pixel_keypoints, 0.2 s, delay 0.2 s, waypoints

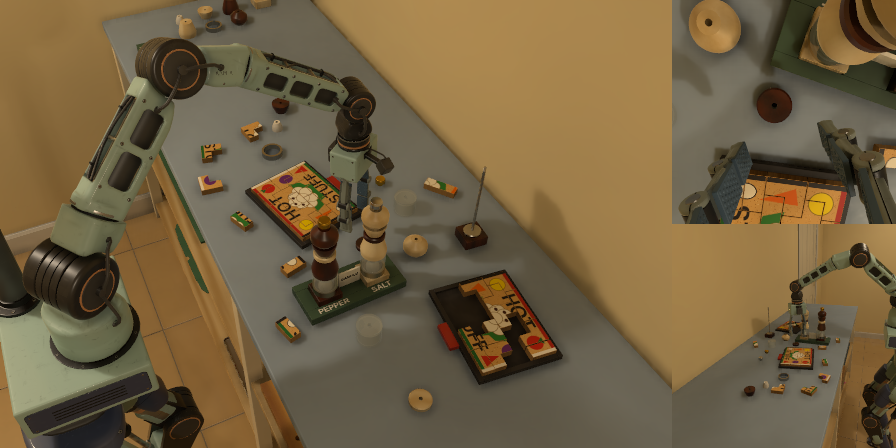R 40 -26 1474, 3 73 68, -47 61 -64, 67. Base. Camera 1135, 0 -70 -72

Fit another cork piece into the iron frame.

R473442484490490483460522489 B500500500
